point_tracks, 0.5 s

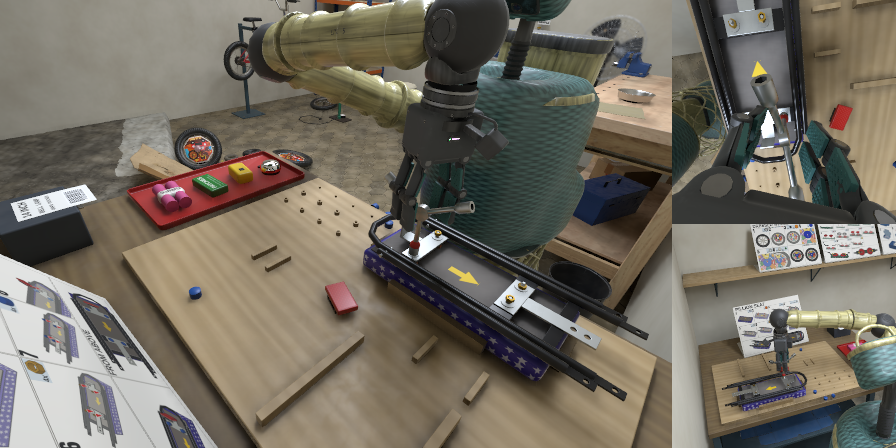R 127 -22 510, -5 82 57, -94 15 -30, 54. Camera 415, 5 -83 -56
0: (440.6, 127.8, 0.441)
1: (443.6, 204.8, 0.521)
2: (399.7, 211.8, 0.498)

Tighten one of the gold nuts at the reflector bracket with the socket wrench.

0: (441.2, 127.2, 0.441)
1: (439.7, 209.3, 0.508)
2: (404.9, 206.0, 0.510)
